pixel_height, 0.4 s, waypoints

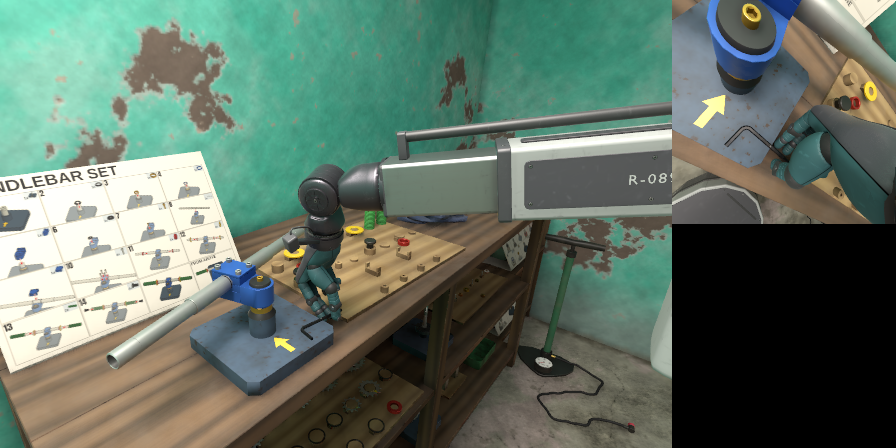R -4 401 602, 42 86 -29, -56 50 66, 14, tips 15 33 122, 24 63 123, 6 62 123, -9 31 79, -18 32 71. Base. Camera 433, 1 36 93, 100 -2 0

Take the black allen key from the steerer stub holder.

R329312032500500500488t500507500i500496499m500492500r500499499l501501501 B500500500
